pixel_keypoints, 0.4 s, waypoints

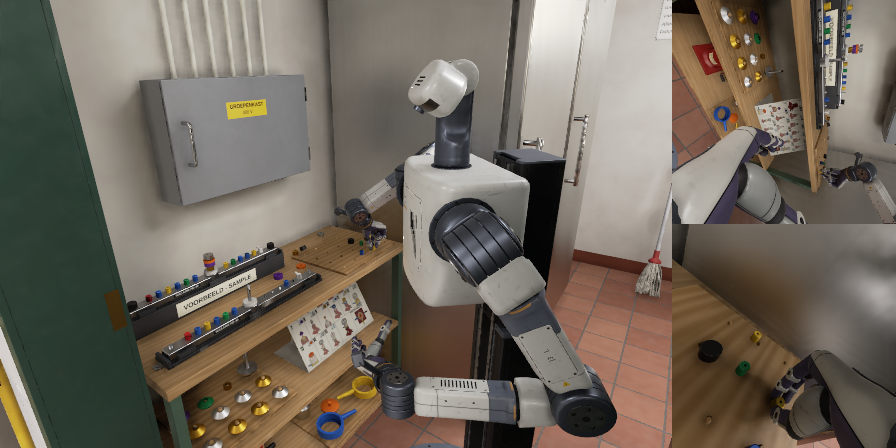R 147 84 1601, 12 90 43, 62 -40 68, 8, tips 15 33 124, 24 54 126, 7 56 125, -9 40 62, -20 39 56. L 90 276 1014, 22 -57 79, 63 -53 -56, 96, tips 15 12 123, 21 -106 124, 4 -106 125, -13 -107 122, -28 -104 102. Base. Camera 662, -4 -94 -34

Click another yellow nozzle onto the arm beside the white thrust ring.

R532484495534526498537524493t501512497i498492497m499494497r500501496l500500497 L526723500 B500500500
